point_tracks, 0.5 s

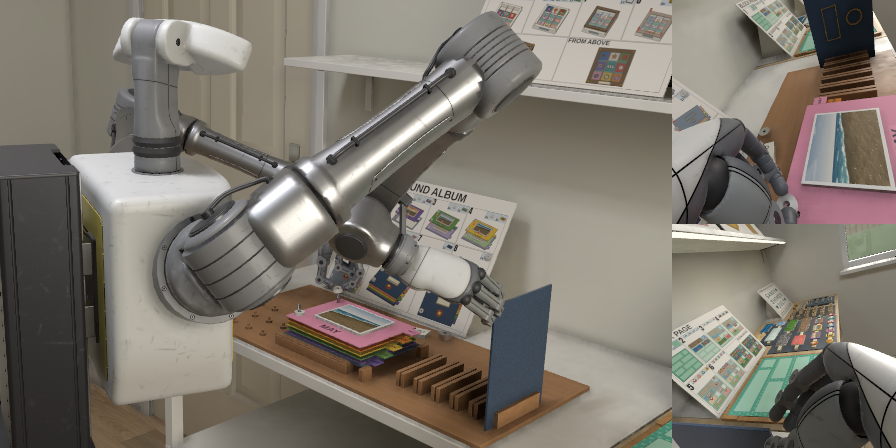R 229 119 1382, 56 51 65, 67 17 -72, 13, tips 16 36 134, 25 65 135, 6 65 135, -12 66 131. L 3 130 1833, -8 100 5, -98 -9 20, 4, tips 17 -37 122, 19 -66 123, 7 -48 68, -11 -46 60. Base. Camera 697, 3 -97 -26
0: (446.3, 262.6, 1.304)
1: (475.8, 297.8, 1.394)
2: (492.9, 302.8, 1.370)
3: (0.016, 0.036, 0.134)
4: (0.025, 0.065, 0.135)
5: (0.006, 0.065, 0.135)
6: (-0.012, 0.066, 0.131)
10: (341.2, 228.2, 1.827)
11: (330.8, 286.4, 1.835)
12: (342.4, 287.6, 1.830)
13: (0.017, -0.037, 0.122)
14: (0.019, -0.066, 0.123)
15: (0.007, -0.048, 0.068)
16: (-0.011, -0.046, 0.060)
base: (0.000, 0.000, 0.000)

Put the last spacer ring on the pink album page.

0: (446.3, 262.6, 1.304)
1: (475.7, 297.8, 1.394)
2: (492.9, 302.8, 1.370)
6: (-0.012, 0.065, 0.131)
10: (341.0, 233.2, 1.830)
11: (331.7, 291.3, 1.838)
12: (341.3, 292.3, 1.834)
13: (0.017, -0.042, 0.120)
14: (0.020, -0.061, 0.121)
